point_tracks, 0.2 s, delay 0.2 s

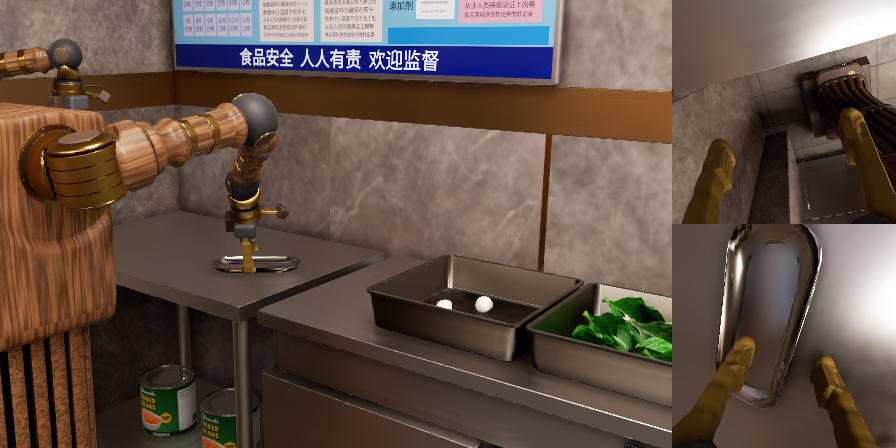R -198 76 1765, 0 79 61, 1 61 -79, 56. L -599 -171 1754, 0 97 24, 79 15 -60, 100. Camera 536, 0 -97 -24
0: (244.8, 214.3, 1.691)
1: (250.0, 245.6, 1.794)
2: (247.5, 266.9, 1.735)
10: (67.8, 94.7, 1.725)
11: (87.9, 150.4, 1.718)
12: (57.1, 145.6, 1.790)

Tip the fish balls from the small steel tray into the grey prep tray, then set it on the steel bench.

0: (242.5, 181.2, 1.643)
1: (248.6, 209.7, 1.763)
2: (244.4, 242.6, 1.668)
10: (67.7, 94.7, 1.725)
11: (87.8, 150.3, 1.718)
12: (57.1, 145.6, 1.789)
